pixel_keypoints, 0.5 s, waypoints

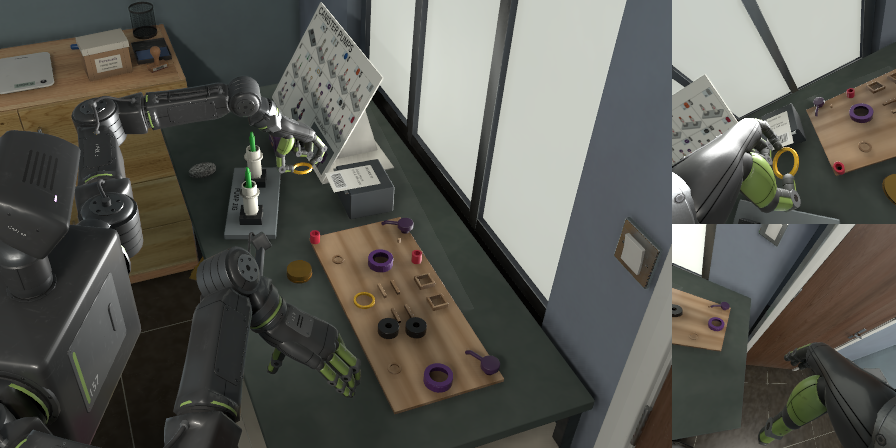R -35 217 1132, 0 76 65, 99 10 -11, 96, tips 15 -12 123, 21 106 124, 4 106 125, -13 107 122, -28 104 102. L -75 -121 1706, 6 84 54, -88 30 -36, 24, tips 17 -20 107, 16 -73 108, 6 -45 63, -10 -42 56, -22 -42 51. Base. Camera 1183, 0 -76 -65

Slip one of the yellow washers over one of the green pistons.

R474635500437711500514725500 L409285564410359560422356556t500491497i501509497m500500500r500500500l501501501 B500500500
